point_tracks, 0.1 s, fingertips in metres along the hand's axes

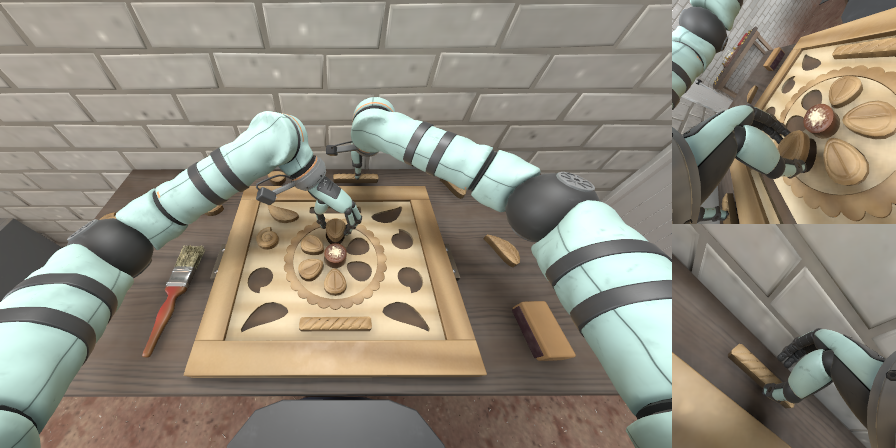R 55 -144 633, 0 62 79, 0 -79 62, 36, tips 13 15 104, 18 64 105, 3 64 105. L 0 5 497, 0 62 79, -97 -20 16, 35, tips 14 -14 105, 18 -62 106, 3 -62 105. Base. Head 0 40. Camera 451, 0 -61 -79
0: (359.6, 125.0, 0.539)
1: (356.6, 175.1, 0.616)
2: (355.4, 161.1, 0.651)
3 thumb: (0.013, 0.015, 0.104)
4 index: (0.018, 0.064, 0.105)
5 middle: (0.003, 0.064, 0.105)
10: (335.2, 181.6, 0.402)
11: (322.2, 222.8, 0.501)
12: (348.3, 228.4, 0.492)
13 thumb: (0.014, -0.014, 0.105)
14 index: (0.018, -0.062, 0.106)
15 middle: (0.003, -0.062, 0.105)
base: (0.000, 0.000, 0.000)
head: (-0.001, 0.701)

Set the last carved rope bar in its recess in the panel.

0: (359.4, 125.9, 0.541)
1: (356.5, 175.5, 0.619)
2: (355.3, 162.0, 0.652)
3 thumb: (0.013, 0.017, 0.104)
4 index: (0.018, 0.061, 0.105)
5 middle: (0.003, 0.061, 0.105)
10: (335.1, 182.3, 0.404)
11: (325.7, 224.1, 0.501)
12: (344.7, 228.1, 0.495)
13 thumb: (0.015, -0.029, 0.103)
14 index: (0.017, -0.052, 0.104)
15 middle: (0.004, -0.058, 0.104)
